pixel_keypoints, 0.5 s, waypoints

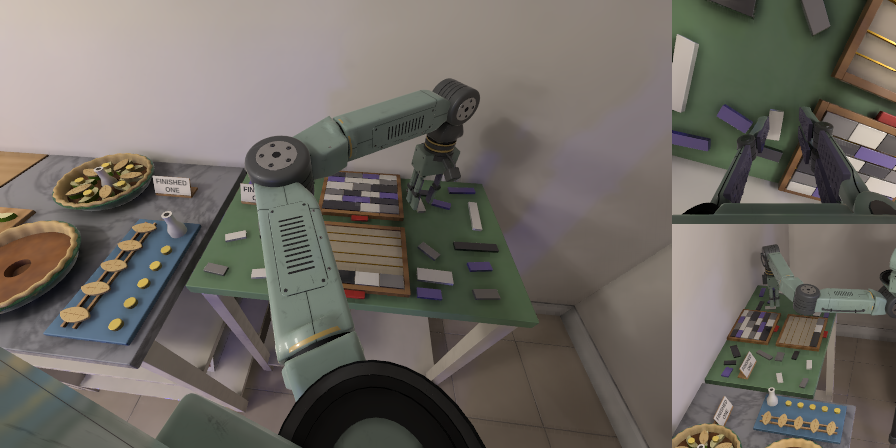R 225 -69 682, 0 68 74, -97 17 -17, 38. Base. Head 22 48. Camera 1314, 0 -67 -74

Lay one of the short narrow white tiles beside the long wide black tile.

R597404539595458531574460541 B500500500
